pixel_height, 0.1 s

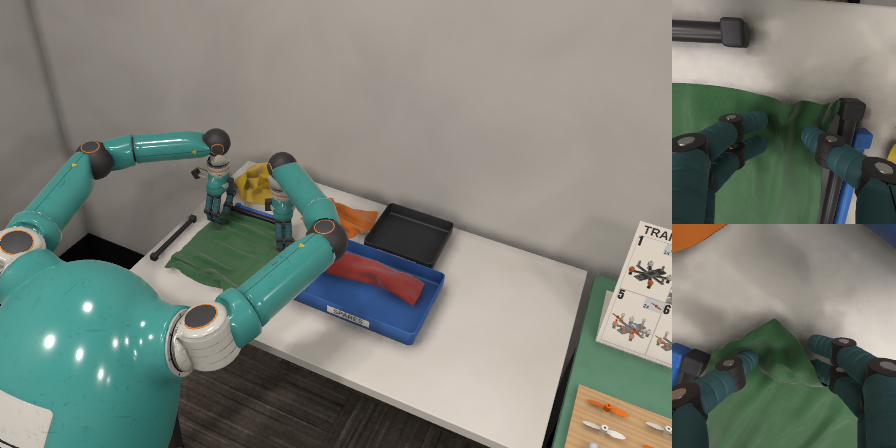R -88 1142 1314, 1 100 -1, 11 -1 -99, 40, tips 0 -31 146, 12 27 147, -12 27 147. L -262 1136 1402, 0 100 0, 42 0 91, 28, tips 0 23 145, 12 -22 146, -12 -22 146. Base. Camera 1163, 3 64 77, 100 -5 0

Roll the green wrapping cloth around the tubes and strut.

R285239032500504500497t500503499i500499500m500499500 L222211034500500500503t500502500i500498500m500498500 B500500500
